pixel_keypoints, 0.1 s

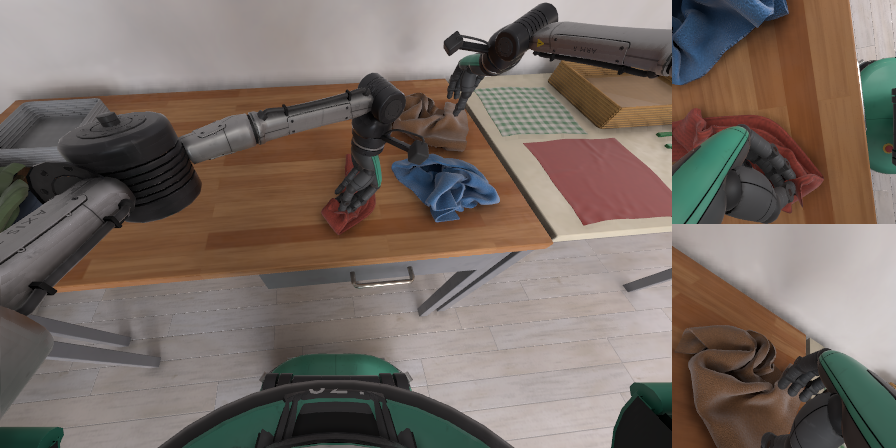R 298 -306 615, 1 47 88, 7 -88 47, 50, tips 15 15 125, 21 79 125, 4 79 125, -13 80 122, -28 82 110. L 18 -36 525, -60 72 35, -56 -7 -83, 0, tips 15 -44 122, 20 -56 125, 4 -55 124, -13 -52 122, -28 -54 109. Base. Head 0 49. Camera 1267, 0 -55 -84

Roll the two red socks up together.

R641238500619332497615303503t500500500i500500500m500500500r500500500l500500500 L545407510506473506511474506t501490496i500509497m500501500r500500500l500500500 B500500500 E499499
